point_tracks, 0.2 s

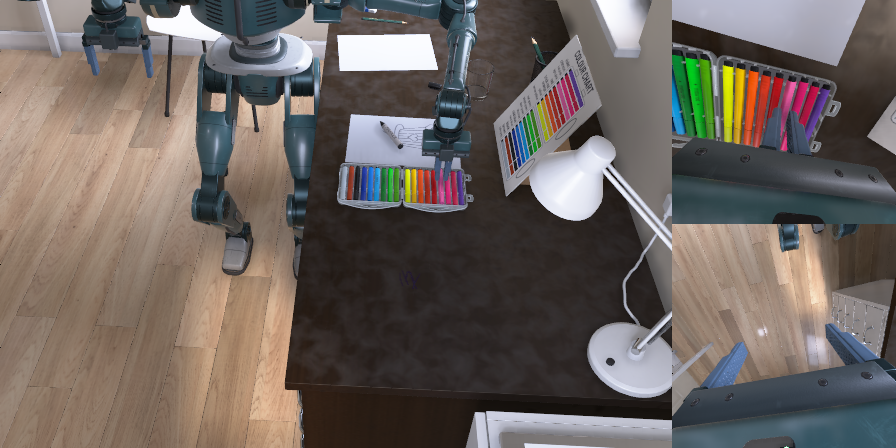R -472 -341 1600, -1 71 70, 100 5 -3, 110. L 259 -121 1772, 0 72 70, 100 5 -5, 10. Base. Camera 1937, 1 -72 -70
0: (110.4, 19.5, 1.515)
1: (92.5, 67.6, 1.601)
2: (150.7, 70.1, 1.598)
10: (446.1, 134.4, 1.688)
11: (446.7, 174.0, 1.771)
12: (434.6, 173.4, 1.773)
base: (0.000, 0.000, 0.000)

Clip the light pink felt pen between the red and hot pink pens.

10: (446.2, 134.4, 1.688)
11: (444.8, 173.9, 1.772)
12: (436.6, 173.5, 1.773)
